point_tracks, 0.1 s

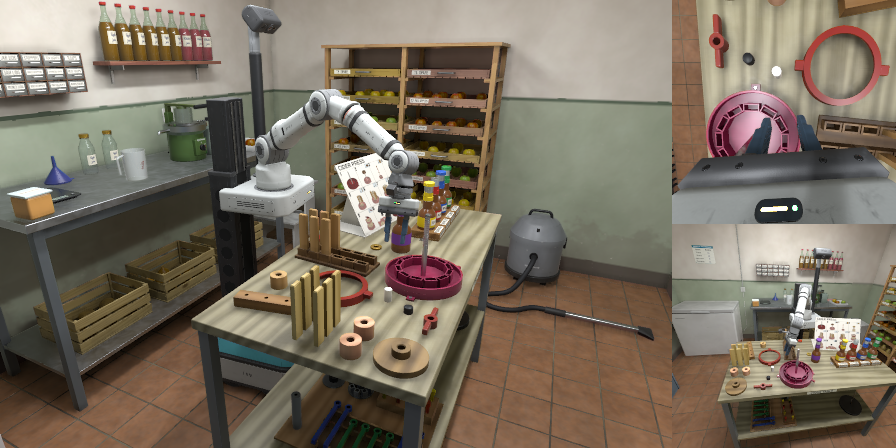R 174 44 1278, -10 99 11, -94 -13 33, 36. Base. Camera 647, 0 -93 -35
0: (398.6, 197.3, 1.264)
1: (403.2, 239.1, 1.268)
2: (384.6, 236.4, 1.287)
base: (0.000, 0.000, 0.000)

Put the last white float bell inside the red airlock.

0: (396.3, 212.4, 1.234)
1: (401.1, 255.2, 1.237)
2: (382.1, 252.2, 1.256)
